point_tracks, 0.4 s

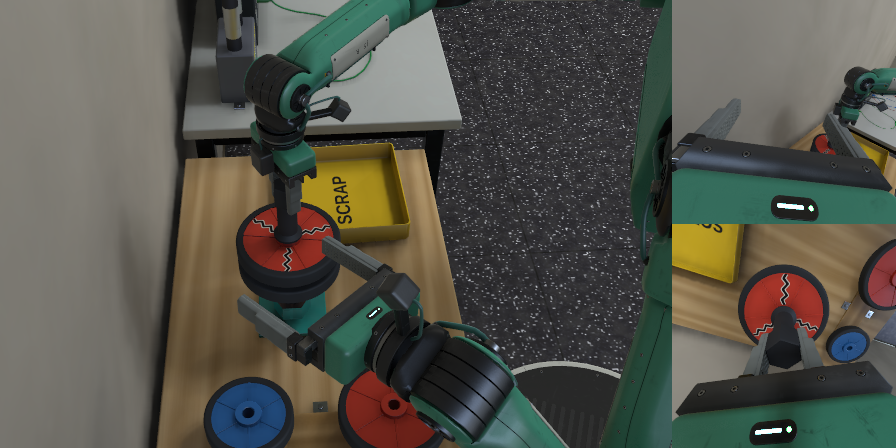R -77 -41 1197, 0 69 72, 55 60 -58, 35. L -44 55 792, -74 -44 51, 67 -47 58, 110. Camera 1125, 0 -69 -73
0: (281.0, 136.2, 1.110)
1: (276.1, 186.0, 1.213)
2: (294.4, 207.0, 1.181)
10: (383.3, 337.1, 0.731)
11: (334.8, 245.8, 0.830)
12: (244.8, 310.7, 0.755)

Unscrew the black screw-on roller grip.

0: (281.2, 135.6, 1.109)
1: (273.7, 181.8, 1.217)
2: (297.8, 209.4, 1.176)
10: (383.4, 337.0, 0.731)
11: (334.8, 245.7, 0.830)
12: (244.9, 310.4, 0.755)
